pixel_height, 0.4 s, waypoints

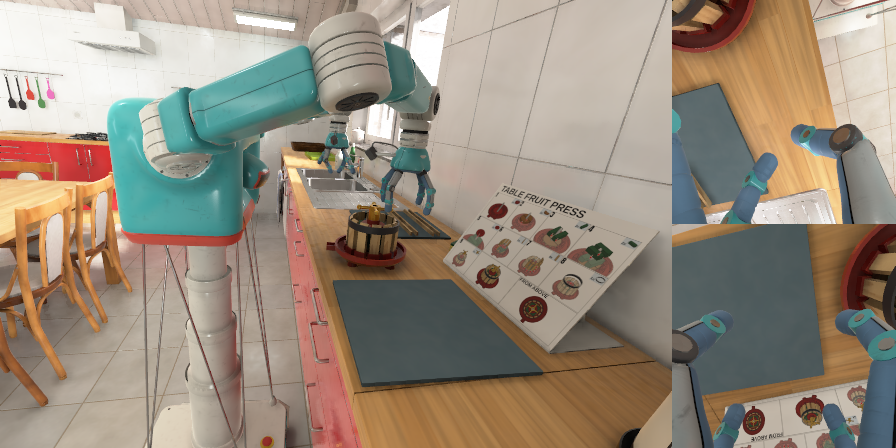R 170 173 690, 1 100 1, 74 -1 67, 100, tips 0 -57 123, 57 0 123, 0 57 123, -57 0 123. L 10 173 1096, 0 100 0, -79 0 -61, 20, tips 0 17 123, 96 0 109, 0 -16 123, -96 0 109. Base. Camera 416, 3 32 95, 100 -8 0

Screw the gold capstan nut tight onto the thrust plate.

R416208251500488500501t500498499i500500500m500500500r500500500 L334169243500500500501t500500500i499500501m500499500r500500500 B500500499
